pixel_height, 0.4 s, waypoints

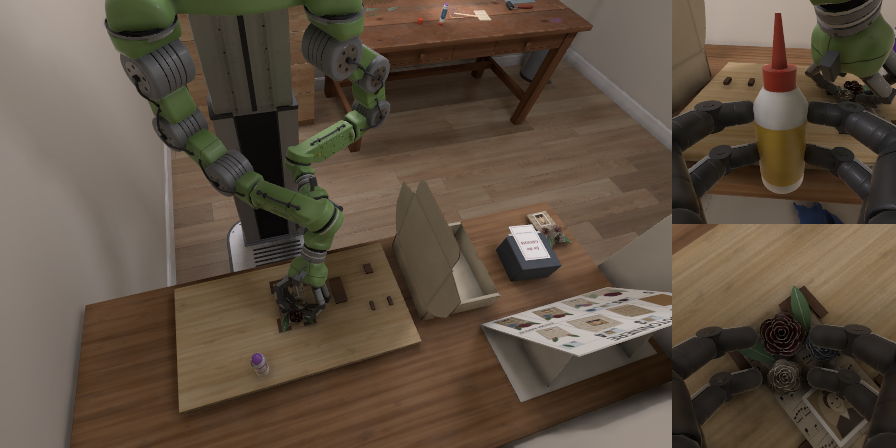R -48 855 327, -22 79 -57, -93 0 36, 35, tips 18 -25 130, 18 25 131, -18 26 131, -18 -25 131. L 13 804 525, 33 17 -93, -94 0 -33, 31, tips 19 21 131, 18 -26 130, -18 -25 131, -18 22 131. Base. Camera 899, 5 82 57, 100 -6 0

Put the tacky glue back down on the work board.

R290303115502490500501t500501500i500500500m500501500r500500500 L319235095500502500486t500489495i503513495m503511496r503492497 B500500500
